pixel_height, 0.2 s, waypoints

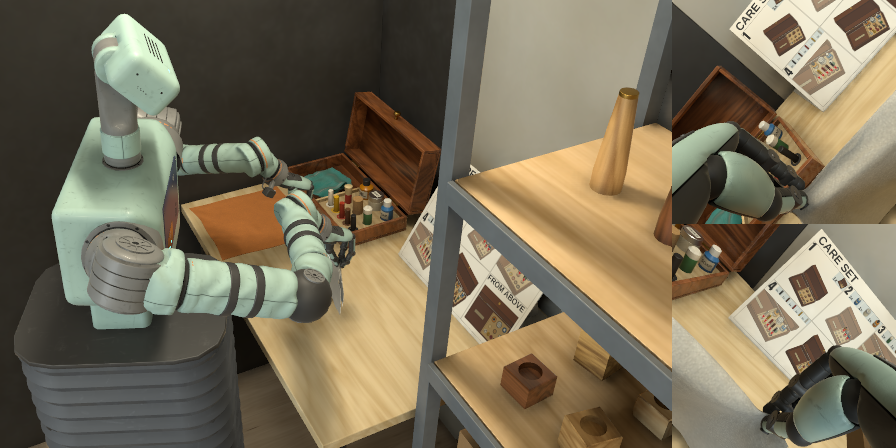R 15 1061 1321, 6 100 3, 91 -6 41, 0, tips 13 32 105, 18 41 105, 3 38 105. L -75 1061 1516, 7 100 3, -91 7 -41, 0, tips 13 -32 105, 18 -42 106, 3 -38 103. Base. Camera 1218, 0 59 81, 100 0 0

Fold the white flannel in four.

R342261157500500500501t504529486i498482491m501490494 L304210158500500500500t503470485i497520490m501505496 B500500500
